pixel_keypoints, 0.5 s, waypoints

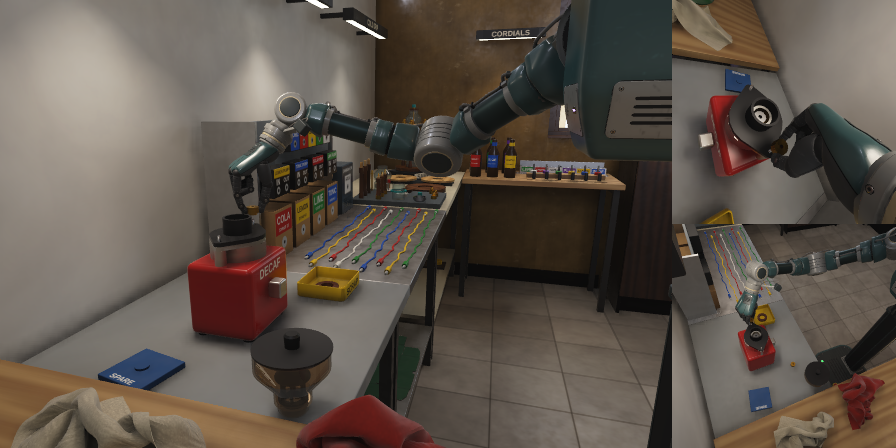R -181 -35 1016, 0 97 24, -90 11 -43, 11, tips 16 26 124, 16 60 125, 7 45 63, -10 43 56, -22 42 51. Base. Camera 1167, -1 -97 -25

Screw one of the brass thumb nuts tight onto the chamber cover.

R412399503420482501410484505t501515496i502486495m500500500r500500500l500500500 B500500500
